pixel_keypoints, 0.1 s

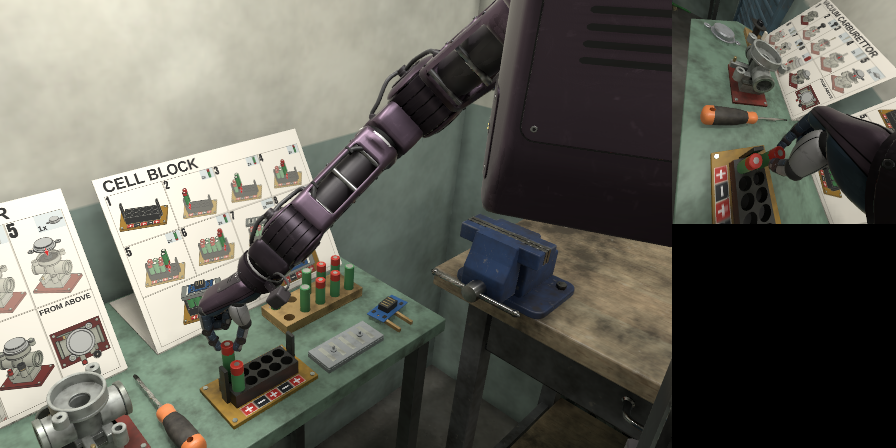R -158 172 778, -2 89 46, -100 -4 4, 7, tips 12 24 104, 13 50 106, 5 37 56, -8 35 50, -18 34 45. Camera 1415, 2 -88 -47

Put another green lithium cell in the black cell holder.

R383576503396681503382681503t501508498i501492498m500500500r500500500l500500500
